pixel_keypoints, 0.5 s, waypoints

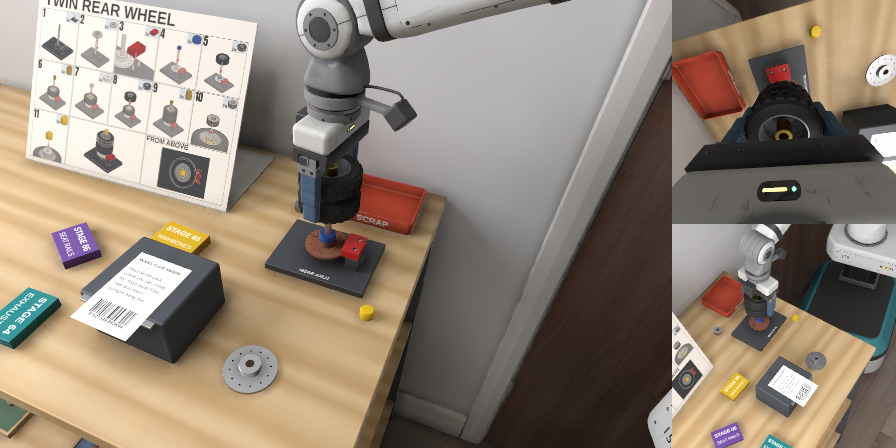R -8 -40 633, -5 77 64, -49 54 -69, 83. Camera 492, 4 -77 -63

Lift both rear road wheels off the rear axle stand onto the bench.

R489257440511378436459415458
